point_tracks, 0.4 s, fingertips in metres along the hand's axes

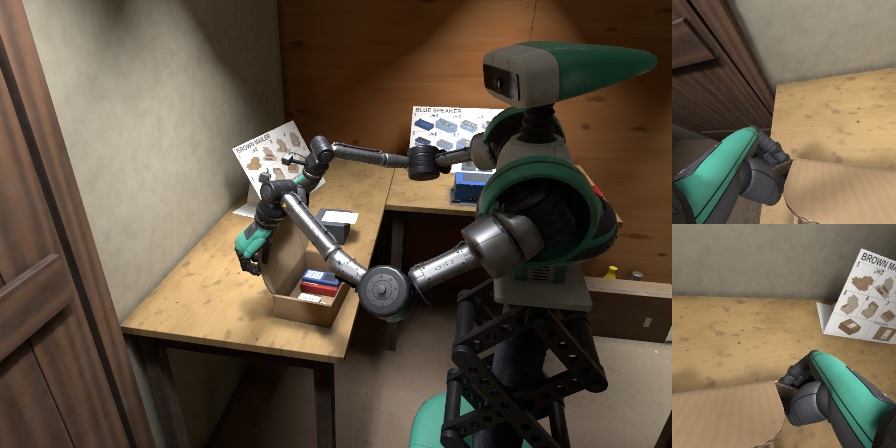R -111 -15 1325, 1 99 11, -62 -8 78, 0, tips 13 41 123, 21 52 124, 5 56 126, -12 63 121, -30 64 109. L -185 91 1119, 20 68 70, 93 -37 9, 0, tips 14 -39 122, 22 -50 124, 3 -54 125, -12 -58 120, -29 -59 109. Base. Camera 1572, -1 -89 -46
0: (296.0, 176.4, 1.312)
1: (298.9, 218.0, 1.318)
2: (295.1, 217.5, 1.333)
3 thumb: (0.013, 0.041, 0.123)
4 index: (0.021, 0.052, 0.124)
5 middle: (0.005, 0.056, 0.126)
6 ring: (-0.012, 0.063, 0.121)
7 little: (-0.030, 0.064, 0.109)
10: (243.1, 227.2, 1.035)
11: (263.8, 258.5, 1.120)
12: (256.2, 261.5, 1.119)
13 thumb: (0.014, -0.039, 0.122)
14 index: (0.022, -0.050, 0.124)
15 middle: (0.003, -0.054, 0.125)
16 ring: (-0.012, -0.058, 0.120)
17 little: (-0.029, -0.059, 0.109)
base: (0.000, 0.000, 0.000)

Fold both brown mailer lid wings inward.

0: (295.5, 177.2, 1.306)
1: (298.3, 218.9, 1.311)
2: (294.5, 218.5, 1.327)
3 thumb: (0.020, 0.070, 0.108)
4 index: (0.020, 0.034, 0.115)
5 middle: (0.005, 0.044, 0.119)
6 ring: (-0.012, 0.060, 0.120)
7 little: (-0.026, 0.061, 0.109)
10: (244.4, 226.1, 1.039)
11: (265.1, 257.2, 1.125)
12: (257.5, 260.2, 1.123)
13 thumb: (0.019, -0.066, 0.109)
14 index: (0.019, -0.034, 0.116)
15 middle: (0.005, -0.043, 0.119)
16 ring: (-0.012, -0.057, 0.120)
17 little: (-0.026, -0.057, 0.108)
